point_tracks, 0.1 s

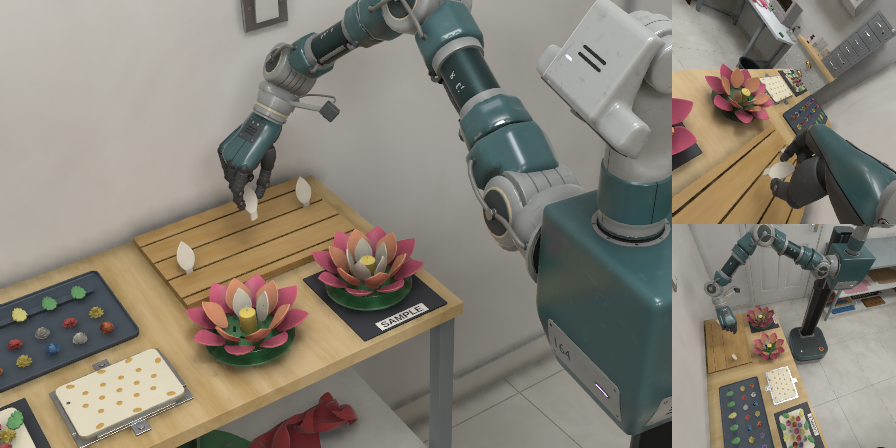R -142 -45 1668, -7 79 61, -64 43 -64, 14, tips 15 27 124, 15 68 126, 6 45 64, -10 42 57, -22 41 52. Base. Camera 1035, -5 -82 -57
0: (251.3, 135.4, 1.594)
1: (256.8, 191.9, 1.679)
2: (242.5, 200.5, 1.657)
3: (0.015, 0.027, 0.124)
4: (0.015, 0.068, 0.126)
5: (0.006, 0.045, 0.064)
6: (-0.010, 0.042, 0.057)
7: (-0.022, 0.041, 0.052)
base: (0.000, 0.000, 0.000)

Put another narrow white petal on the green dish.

0: (252.6, 141.1, 1.579)
1: (252.5, 201.4, 1.655)
2: (247.9, 207.5, 1.639)
3: (0.016, 0.034, 0.123)
4: (0.016, 0.062, 0.124)
7: (-0.021, 0.041, 0.053)
